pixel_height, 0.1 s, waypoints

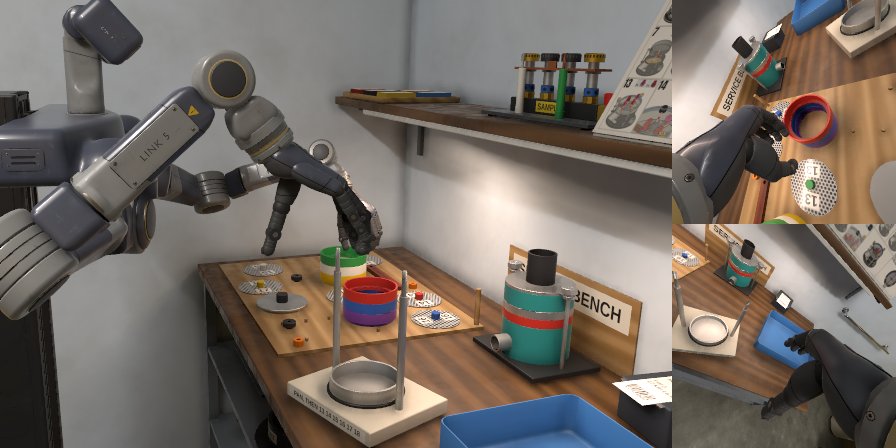R -25 233 847, 0 100 0, 97 0 25, 96, tips 15 -12 123, 21 106 124, 4 106 125, -13 107 122, -28 104 102. L 52 433 1553, 0 100 -1, -78 1 63, 38, tips 15 -20 124, 21 -73 125, 4 -73 125, -13 -74 122, -27 -76 109. Base. Camera 589, 0 24 97, 100 -2 0

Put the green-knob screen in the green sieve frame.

R313244355500500500500t500500500 L349253127501494501501t500500500i501500500m500500501r500500500l500500500 B500500500
